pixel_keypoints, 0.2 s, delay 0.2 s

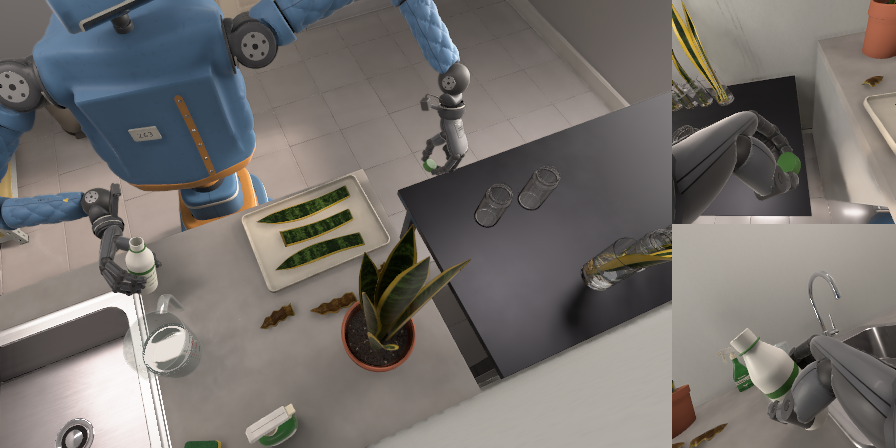R -418 107 926, 85 51 9, -30 64 -71, 37, tips 16 17 123, 26 69 125, 6 73 125, -15 76 121. L 253 -157 1104, -40 48 78, -65 -75 12, 23, tips 16 -23 124, 25 -64 125, 6 -61 124, -14 -43 56. Camera 1134, -1 -46 -89

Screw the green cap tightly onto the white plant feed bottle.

R261530499316560494304581505t503531492i499482495m500489497r500497500 L625364492590401489596412491t503477494i499514495m500509496r500500500
